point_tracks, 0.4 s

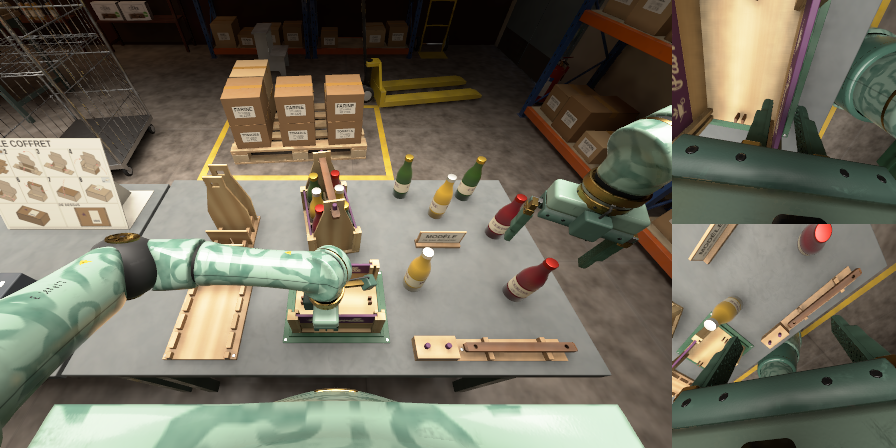R 377 40 458, 0 63 78, 88 37 -30, 110. L -18 210 586, 0 62 78, 0 78 -62, 28. Base. Head 0 52. Camera 692, 0 -62 -78
0: (600.4, 198.2, 0.364)
1: (506.7, 231.3, 0.477)
2: (588.5, 260.4, 0.438)
10: (325.2, 293.2, 0.492)
11: (326.8, 325.4, 0.571)
12: (327.2, 304.4, 0.601)
base: (0.000, 0.000, 0.000)
head: (0.000, 0.900)

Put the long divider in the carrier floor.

0: (600.3, 198.2, 0.364)
1: (506.6, 231.3, 0.477)
2: (588.4, 260.4, 0.438)
10: (298.9, 276.6, 0.477)
11: (304.2, 312.0, 0.556)
12: (305.8, 291.2, 0.586)
